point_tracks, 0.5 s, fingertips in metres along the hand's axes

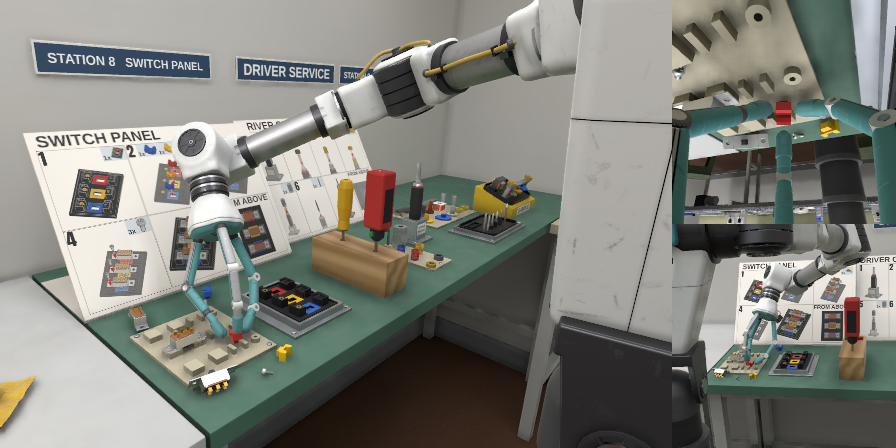R -149 150 666, 25 93 -27, 96 -27 -5, 25, tips 0 -19 200, 16 9 200, -16 9 200. Camera 377, 4 -95 -30
0: (219.3, 248.0, 0.698)
1: (219.2, 329.1, 0.667)
2: (248.1, 321.3, 0.664)
3 thumb: (0.000, -0.019, 0.200)
4 index: (0.016, 0.009, 0.200)
5 middle: (-0.016, 0.009, 0.200)

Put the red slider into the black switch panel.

0: (219.5, 248.4, 0.698)
1: (221.9, 328.8, 0.667)
2: (245.8, 322.4, 0.665)
3 thumb: (0.000, -0.015, 0.198)
4 index: (0.013, 0.007, 0.198)
5 middle: (-0.013, 0.007, 0.198)
